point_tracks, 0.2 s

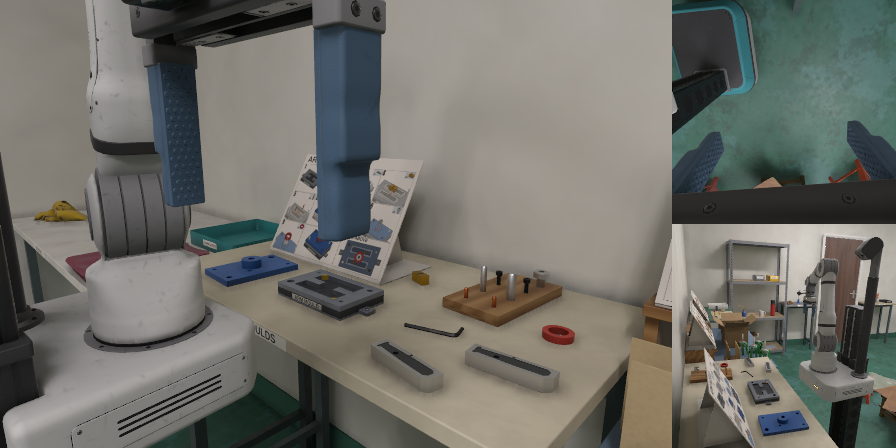R -41 -15 212, 1 98 21, 73 13 -67, 110. Camera 344, -2 -98 -21
0: (231.6, -96.4, 0.187)
1: (178.6, 181.6, 0.255)
2: (352.7, 206.9, 0.169)

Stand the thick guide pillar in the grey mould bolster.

0: (303.8, -51.2, 0.230)
1: (247.4, 176.6, 0.295)
2: (396.0, 193.2, 0.215)
